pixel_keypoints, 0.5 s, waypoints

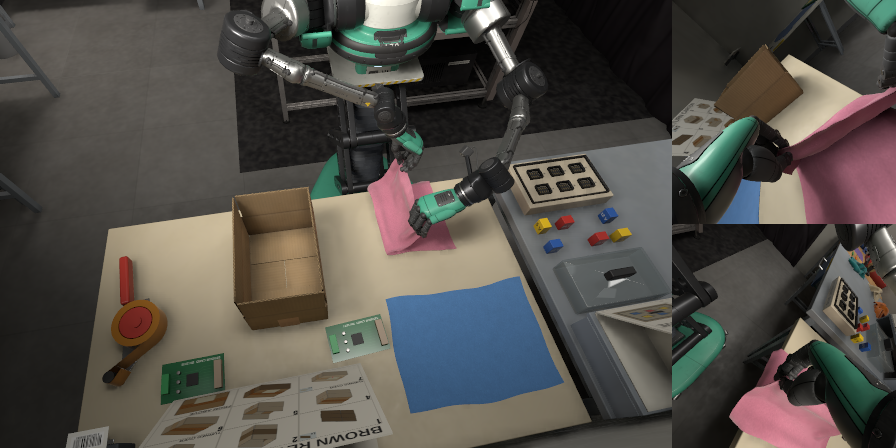R 177 -175 1051, -17 59 79, 97 -4 24, 0, tips 14 51 120, 23 53 125, 4 56 126, -12 50 122, -28 52 110. L 213 -1 956, -17 57 80, 97 -5 24, 0, tips 19 -49 121, 22 -60 127, 4 -48 121, -12 -49 121, -27 -52 109. Base. Camera 1711, 0 -51 -86

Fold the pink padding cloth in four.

R587363526566411521573411522t506525484i496482491m500490494r500500500l500500500 L612459529593503524587502523t501473483i497527488m501501499r500500500l500500500 B500500500
